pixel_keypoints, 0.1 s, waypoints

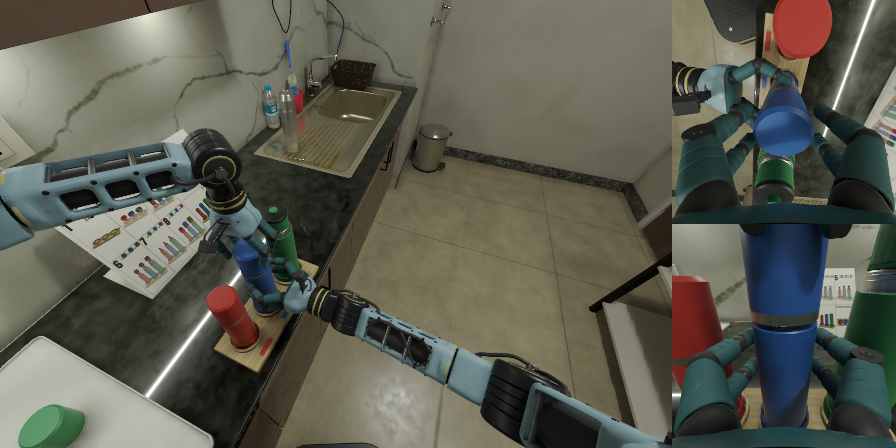R -173 124 627, -92 -29 27, 39 -68 62, 54, tips 19 -34 130, 19 36 131, -19 36 131, -19 -35 131. L -178 55 554, 0 67 74, -97 -19 17, 61, tips 18 38 131, 19 -39 131, -19 -38 131, -19 38 131. Base. Camera 1542, 0 -68 -74

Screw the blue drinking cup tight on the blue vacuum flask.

R471607500417596506431564493t500524494i500463488m500463488r500535488 L396476501391548468434530532t500501500i500500500m500500500r500500500 B501500500
